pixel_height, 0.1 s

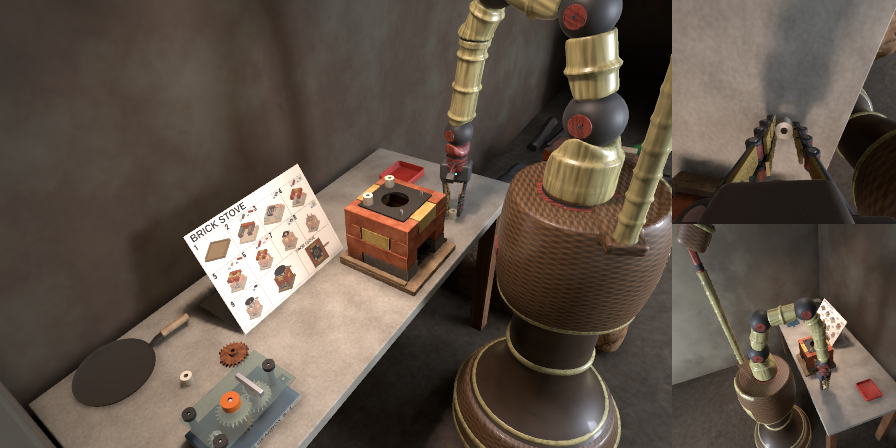R 309 916 1285, 0 100 -1, 93 0 -37, 25. Base. Camera 949, -5 59 80, 100 9 0

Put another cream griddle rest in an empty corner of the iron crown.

R452207037500500500492 B500500500
